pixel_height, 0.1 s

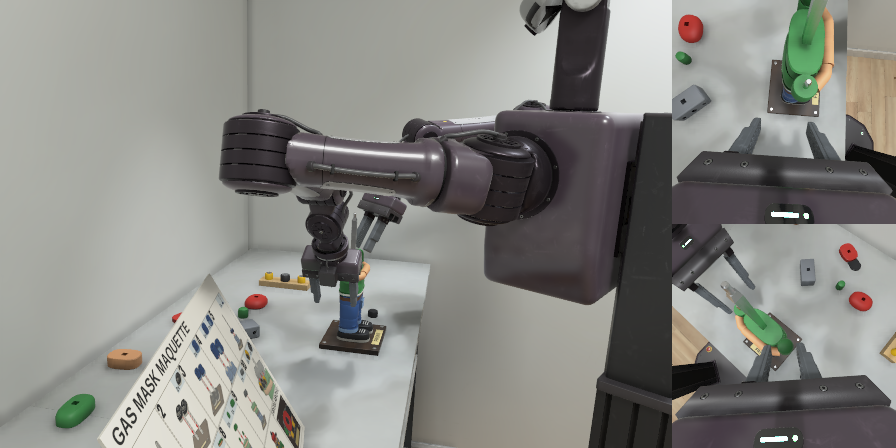R 73 328 1229, -42 87 -27, -54 0 84, 35. L 11 402 1076, 10 89 45, 98 0 -21, 65. Base. Camera 536, 1 22 97, 100 -3 0

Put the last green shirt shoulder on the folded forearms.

R375242213500500500500 L325301133 B500500500
